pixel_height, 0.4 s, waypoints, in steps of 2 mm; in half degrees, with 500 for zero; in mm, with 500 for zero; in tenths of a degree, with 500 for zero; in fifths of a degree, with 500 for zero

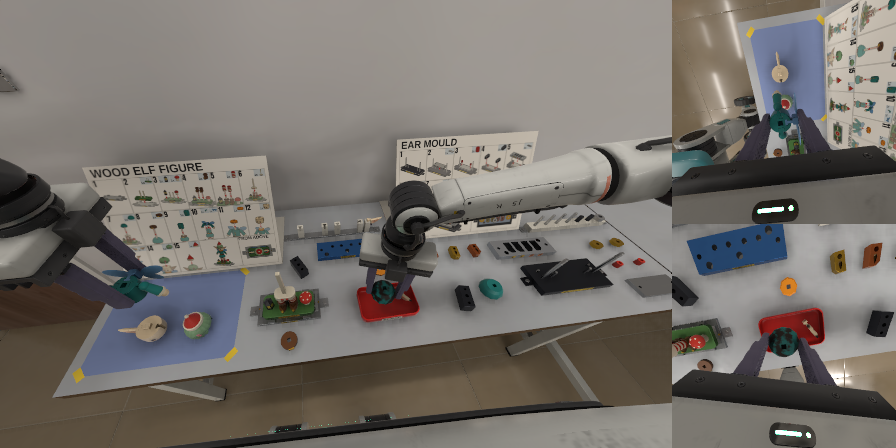R 110 481 232, 0 100 0, 98 0 -20, 55. L -346 349 175, 0 100 0, -12 0 99, 48. Base. Head -5 48. Camera 1315, 0 74 67, 100 0 0

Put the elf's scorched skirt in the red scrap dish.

R380297394500500500490 L129284483500500500460
